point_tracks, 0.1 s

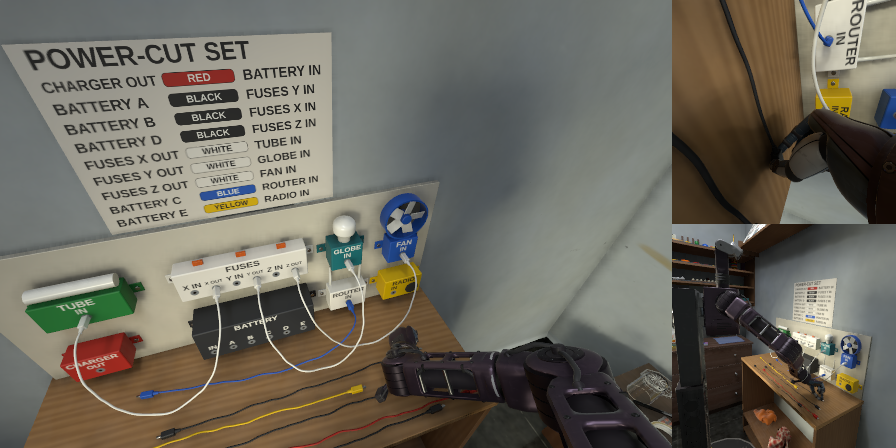R 187 312 752, 61 48 64, -33 -58 75, 4, tips 13 27 104, 13 51 105, 6 37 63, -9 34 56, -18 33 49. Base. Head -8 38. Camera 1519, 0 -79 -61
0: (386.5, 338.0, 0.676)
1: (413.4, 353.8, 0.743)
2: (408.4, 345.2, 0.761)
3: (0.013, 0.027, 0.104)
4: (0.013, 0.051, 0.105)
5: (0.006, 0.037, 0.063)
6: (-0.009, 0.034, 0.056)
7: (-0.018, 0.033, 0.049)
base: (0.000, 0.000, 0.000)
head: (-0.136, 0.656)

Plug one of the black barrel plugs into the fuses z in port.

0: (386.5, 338.1, 0.675)
1: (413.0, 353.2, 0.744)
2: (408.8, 345.9, 0.759)
3: (0.013, 0.031, 0.104)
4: (0.014, 0.046, 0.105)
6: (-0.009, 0.034, 0.055)
7: (-0.018, 0.033, 0.050)
